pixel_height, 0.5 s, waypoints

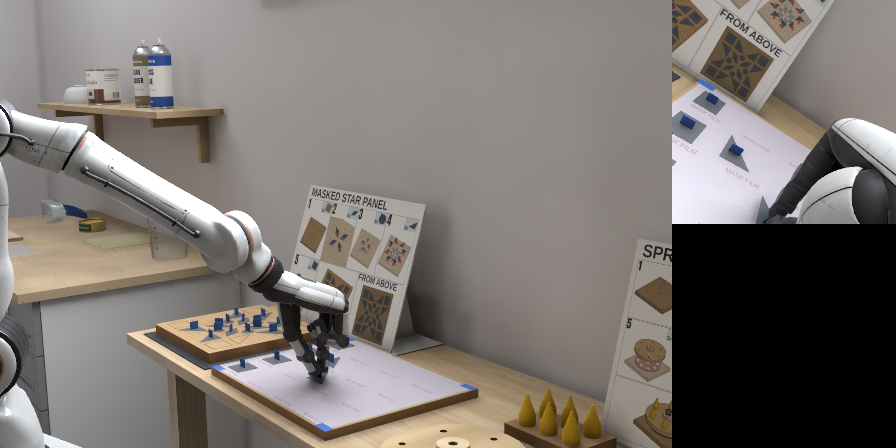R -43 518 1572, 11 99 6, 89 -12 44, 0, tips 21 56 177, 24 73 178, 9 62 98, -14 57 88, -30 57 78. Base. Camera 563, 0 17 99, 100 3 0

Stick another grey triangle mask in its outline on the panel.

R294334079500462501500t501510497i501491496m500500494r500501494l500502495 B500500500
